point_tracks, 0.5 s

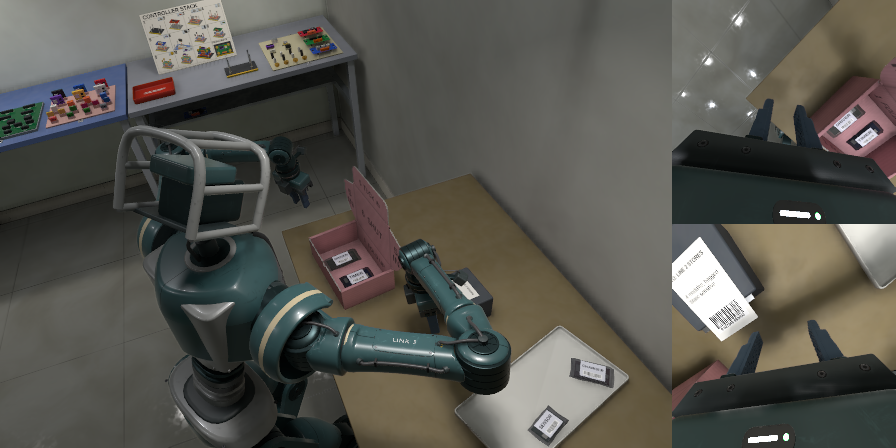R 227 219 1216, 28 72 64, 5 65 -76, 64. L -106 -69 1554, 21 63 75, 78 36 -52, 30. Base. Camera 1113, -12 -73 -67
0: (422.2, 282.4, 1.140)
1: (427.4, 301.6, 1.248)
2: (434.1, 329.5, 1.184)
10: (288.9, 172.5, 1.464)
11: (306.2, 203.1, 1.541)
12: (294.0, 197.6, 1.567)
base: (0.000, 0.000, 0.000)

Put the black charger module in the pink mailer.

0: (474.7, 293.3, 1.110)
1: (482.4, 312.4, 1.213)
2: (486.1, 342.0, 1.151)
10: (289.0, 172.7, 1.465)
11: (306.2, 203.3, 1.542)
12: (294.0, 197.8, 1.568)
